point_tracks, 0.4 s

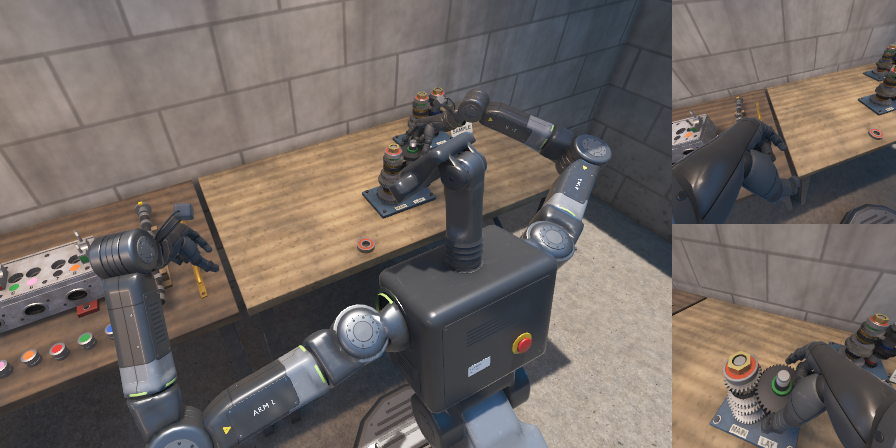R 233 -225 1233, -41 80 44, -42 -59 69, 61, tips 15 -5 125, 15 99 125, 7 44 69, -10 40 61, -22 40 55. L -255 67 818, 49 48 73, 44 59 -68, 27, tips 15 -18 124, 15 -76 125, 7 -43 74, -10 -40 66, -21 -39 59. Base. Camera 842, -5 -74 -67
0: (431.9, 112.9, 1.180)
1: (419.2, 155.6, 1.205)
2: (404.4, 143.0, 1.261)
3: (0.015, -0.005, 0.125)
4: (0.015, 0.099, 0.125)
5: (0.007, 0.044, 0.069)
6: (-0.010, 0.040, 0.061)
7: (-0.022, 0.040, 0.055)
10: (160.8, 228.4, 0.730)
11: (211.5, 263.7, 0.802)
12: (206.2, 248.8, 0.834)
13: (0.015, -0.018, 0.124)
14: (0.015, -0.076, 0.125)
15: (0.007, -0.043, 0.074)
16: (-0.010, -0.040, 0.066)
17: (-0.021, -0.039, 0.059)
base: (0.000, 0.000, 0.000)

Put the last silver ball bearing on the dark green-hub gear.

0: (434.8, 99.2, 1.159)
1: (422.6, 143.1, 1.183)
2: (406.7, 131.2, 1.238)
3: (0.015, -0.006, 0.125)
4: (0.014, 0.099, 0.125)
5: (0.007, 0.043, 0.074)
6: (-0.010, 0.040, 0.065)
7: (-0.022, 0.040, 0.058)
10: (161.1, 228.3, 0.730)
11: (211.7, 263.5, 0.802)
12: (206.4, 248.7, 0.834)
15: (0.007, -0.043, 0.073)
17: (-0.022, -0.039, 0.059)
